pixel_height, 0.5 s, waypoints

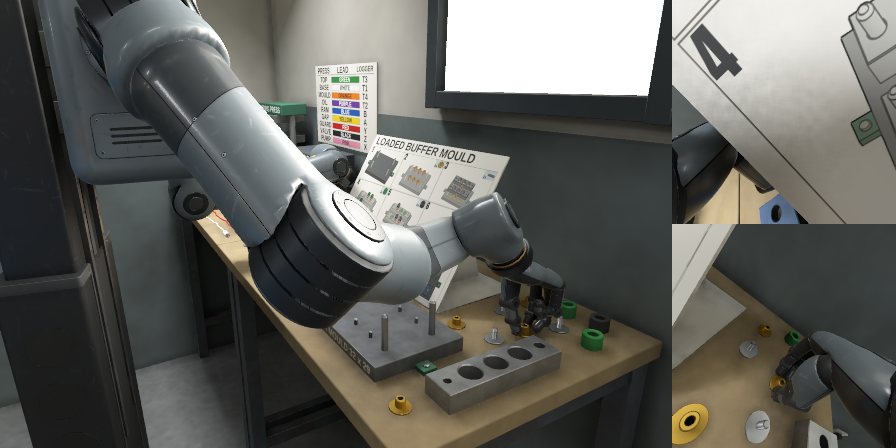R 295 391 672, 2 100 1, 91 -3 42, 15, tips 17 30 124, 25 62 125, 6 62 125, -13 40 67. L 80 391 1212, 4 100 2, -91 5 -42, 32, tips 16 -23 124, 26 -71 125, 6 -71 124, -13 -40 67. Base. Camera 409, -1 30 95, 100 3 0

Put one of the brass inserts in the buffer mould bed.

R524322018500500500493t500503499i500493499m500497500r500500500 L368224017499500501499t501500500i500500500m500500500r500500500 B500500500
